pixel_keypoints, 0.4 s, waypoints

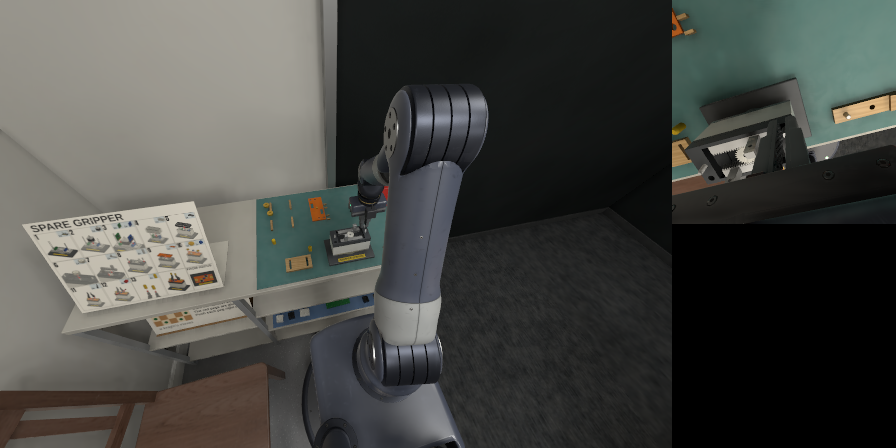R 98 -3 782, -1 61 79, 98 -17 14, 7. Base. Head -13 52. Camera 733, 1 -62 -79

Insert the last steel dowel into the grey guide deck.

R531462499521498498532495500 B500500500
